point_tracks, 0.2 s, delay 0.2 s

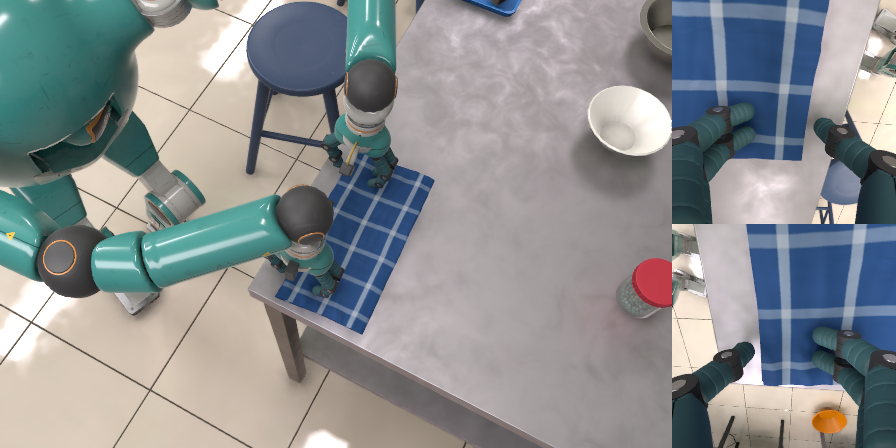R -54 80 999, -7 39 92, 91 39 -10, 50, tips 0 -34 146, 12 32 146, -12 32 146. L 36 -95 1080, -5 40 91, -91 -39 12, 51, tips 0 35 146, 12 -33 147, -12 -33 146. Camera 1723, 0 -41 -91
0: (302.1, 246.6, 0.889)
1: (280.7, 264.9, 1.003)
2: (320.7, 282.5, 0.996)
3: (0.000, -0.034, 0.146)
4: (0.012, 0.032, 0.146)
5: (-0.012, 0.032, 0.146)
10: (362.3, 129.8, 0.970)
11: (337.3, 159.6, 1.084)
12: (375.1, 175.4, 1.075)
13: (0.000, 0.035, 0.146)
14: (0.012, -0.033, 0.147)
15: (-0.012, -0.033, 0.146)

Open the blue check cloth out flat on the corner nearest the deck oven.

0: (303.0, 247.1, 0.891)
1: (285.2, 267.0, 1.004)
2: (319.1, 281.7, 0.998)
3: (0.000, -0.030, 0.145)
4: (0.012, 0.029, 0.146)
5: (-0.012, 0.029, 0.146)
10: (363.0, 130.5, 0.972)
11: (341.9, 161.9, 1.085)
12: (372.7, 174.6, 1.077)
13: (0.000, 0.030, 0.145)
14: (0.012, -0.030, 0.147)
15: (-0.012, -0.030, 0.146)
